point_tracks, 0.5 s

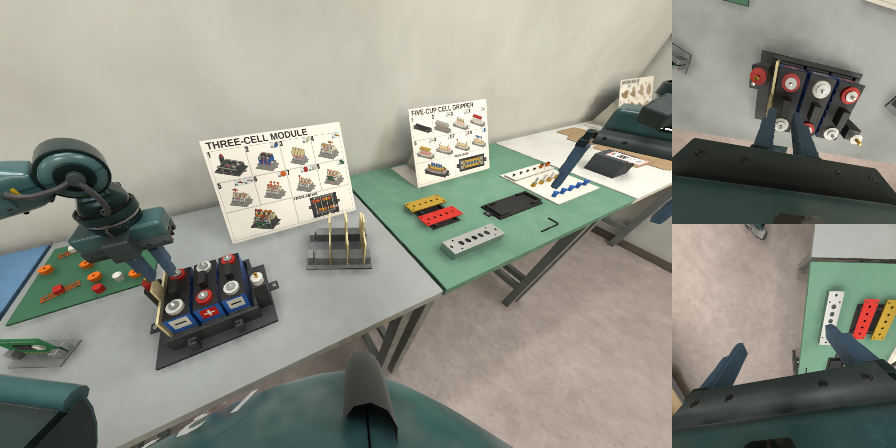R 427 -45 355, 1 76 65, -63 -51 59, 110. L -327 88 416, 0 76 65, 92 -26 30, 21. Base. Camera 497, 0 -75 -66
0: (680.9, 113.0, 0.276)
1: (666.7, 214.7, 0.316)
2: (555.3, 178.8, 0.393)
10: (117.7, 220.9, 0.337)
11: (171.5, 266.6, 0.422)
12: (145.7, 273.8, 0.410)
base: (0.000, 0.000, 0.000)

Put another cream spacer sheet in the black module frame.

0: (680.0, 113.3, 0.277)
1: (666.0, 214.6, 0.317)
2: (555.0, 178.9, 0.394)
10: (212.6, 191.3, 0.389)
11: (244.1, 238.2, 0.471)
12: (222.9, 242.1, 0.463)
